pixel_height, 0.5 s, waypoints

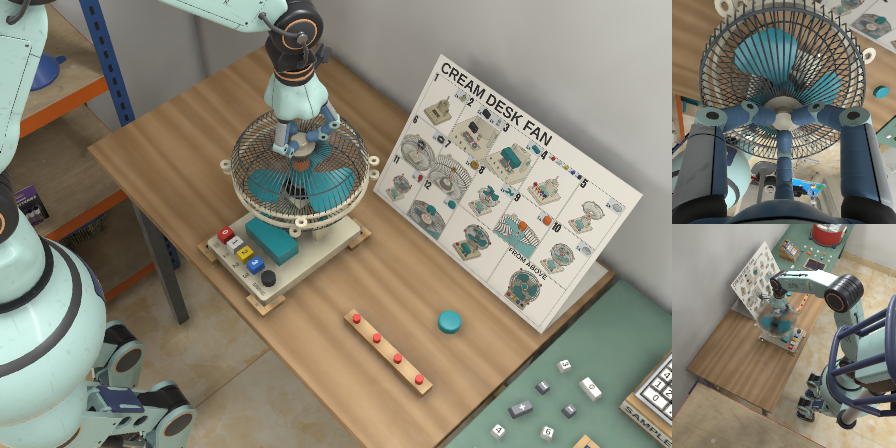R -59 919 821, 1 100 1, 55 0 -84, 21, tips 0 -19 133, 16 8 133, -16 9 133. Base. Camera 1168, 0 81 58, 100 0 0

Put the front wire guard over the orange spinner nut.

R298141246500500500485t500510494i485494490m513491490 B500500500
